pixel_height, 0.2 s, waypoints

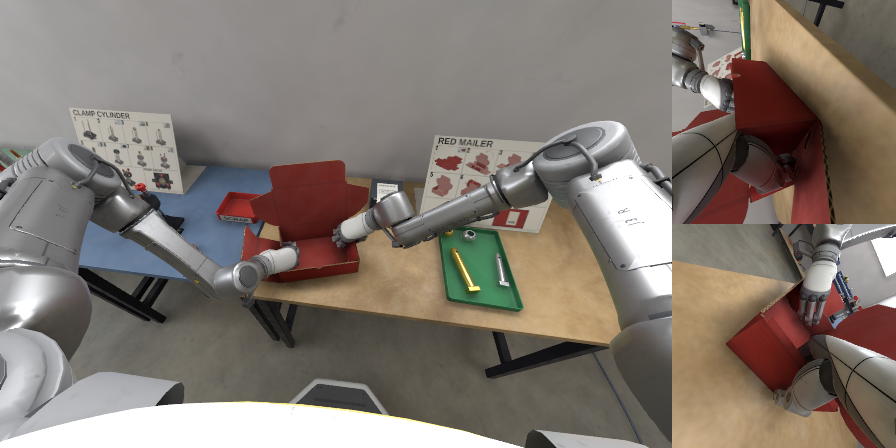R 52 647 462, 1 94 35, -99 7 -15, 18, tips 18 44 133, 24 79 135, 7 78 134, -12 76 131. L -168 647 420, -23 62 75, -97 -8 -23, 0, tips 17 -41 134, 26 -54 134, 6 -54 134, -11 -53 131. Base. Head 6 50. Camera 671, 0 77 64, 100 0 0

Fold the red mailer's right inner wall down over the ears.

R350241023500500500482t503527486i499484497m500493498r500496499 L283253015503500501500t504468484i495515493m500507496r500503499 B500500500
